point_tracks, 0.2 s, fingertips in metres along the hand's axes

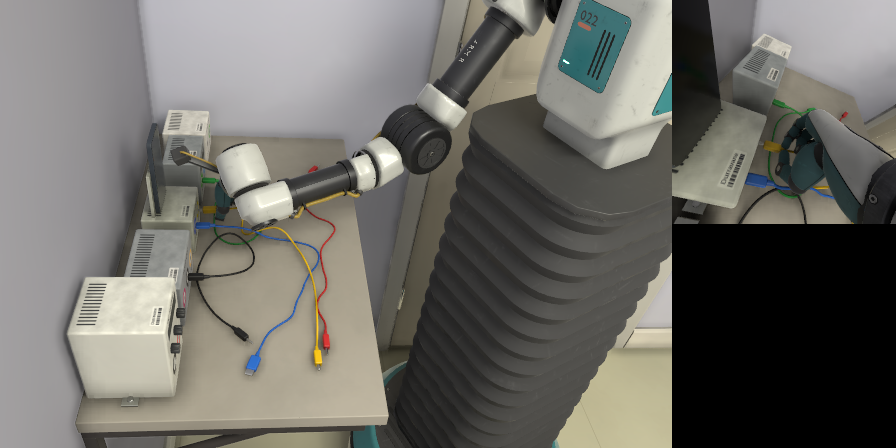R -222 -21 1147, -34 71 62, 6 -64 76, 0, tips 17 38 106, 19 55 108, 6 44 65, -10 42 58, -21 41 52. Base. Camera 786, 9 -76 -65
0: (234.2, 164.2, 1.073)
1: (218.5, 215.5, 1.139)
2: (220.7, 208.9, 1.155)
3 thumb: (0.017, 0.038, 0.106)
4 index: (0.019, 0.055, 0.108)
5 middle: (0.006, 0.044, 0.065)
6 ring: (-0.010, 0.042, 0.058)
7 little: (-0.021, 0.041, 0.052)
base: (0.000, 0.000, 0.000)

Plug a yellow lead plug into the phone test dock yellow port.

0: (231.9, 164.2, 1.073)
1: (216.2, 215.4, 1.140)
2: (218.4, 208.8, 1.155)
3 thumb: (0.019, 0.044, 0.103)
4 index: (0.020, 0.049, 0.105)
5 middle: (0.006, 0.044, 0.064)
6 ring: (-0.010, 0.043, 0.057)
7 little: (-0.021, 0.041, 0.051)
base: (0.000, 0.000, -0.001)
